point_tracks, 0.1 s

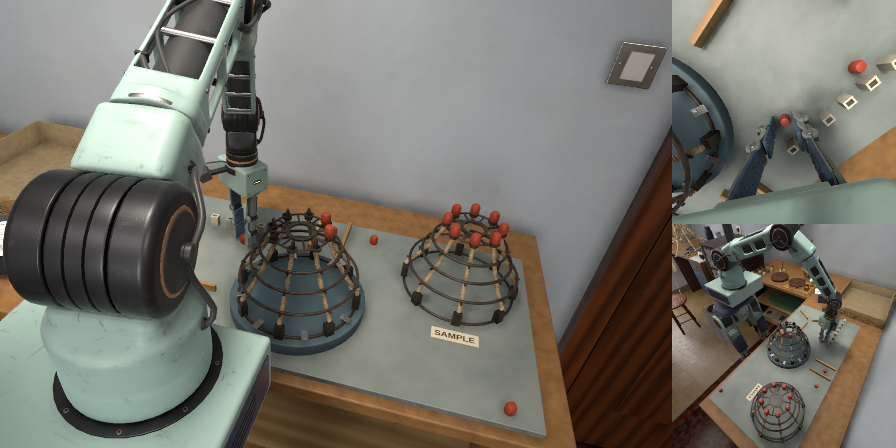R -206 19 1069, -8 82 57, -72 -44 53, 29. Base. Camera 686, 8 -82 -57
0: (242.0, 185.4, 1.001)
1: (250.2, 236.4, 1.056)
2: (236.8, 226.6, 1.082)
base: (0.000, 0.000, 0.000)

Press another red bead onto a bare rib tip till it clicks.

0: (242.0, 187.1, 1.003)
1: (246.3, 234.9, 1.066)
2: (240.8, 230.8, 1.077)
